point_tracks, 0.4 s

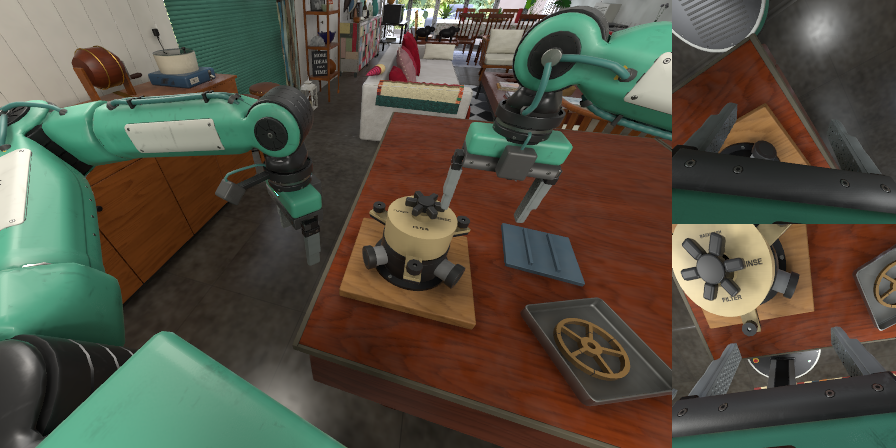R 232 -27 415, -1 74 67, 96 20 -21, 100. L -67 25 474, 1 75 67, -53 -56 64, 100. Base. Camera 557, 0 -75 -67
0: (518.0, 131.7, 0.334)
1: (442.2, 198.8, 0.427)
2: (523.8, 212.8, 0.403)
10: (289.4, 179.9, 0.394)
11: (284.4, 218.5, 0.512)
12: (313.5, 258.4, 0.435)
base: (0.000, 0.000, 0.000)

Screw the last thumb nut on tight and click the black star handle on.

0: (530.8, 135.2, 0.322)
1: (450.1, 203.8, 0.415)
2: (534.8, 218.5, 0.390)
10: (289.5, 180.0, 0.394)
11: (284.4, 218.5, 0.512)
12: (313.6, 258.4, 0.436)
